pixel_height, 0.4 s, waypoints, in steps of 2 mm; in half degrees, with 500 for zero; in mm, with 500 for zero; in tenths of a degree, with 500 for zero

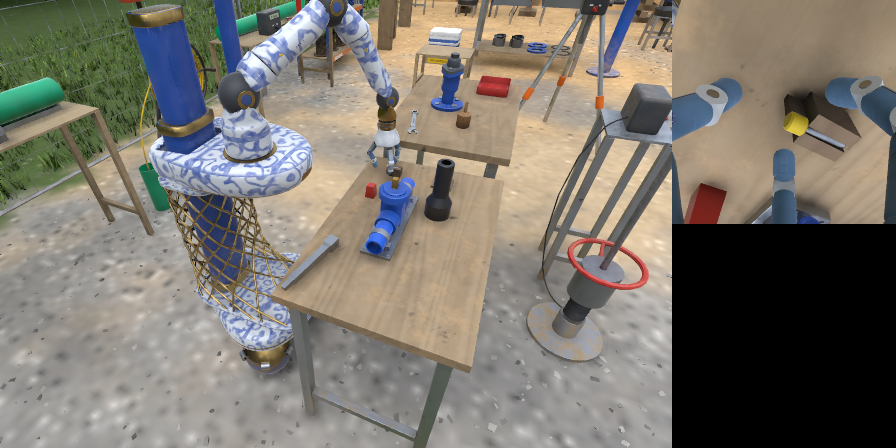R 170 698 1181, 5 100 0, 93 -5 -35, 64, tips 0 -40 147, 35 20 146, -35 20 147. Base. Camera 1433, -1 64 77, 100 2 0

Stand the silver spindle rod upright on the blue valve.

R384150398499517501501t500500499i500500500m499500500 B500500500
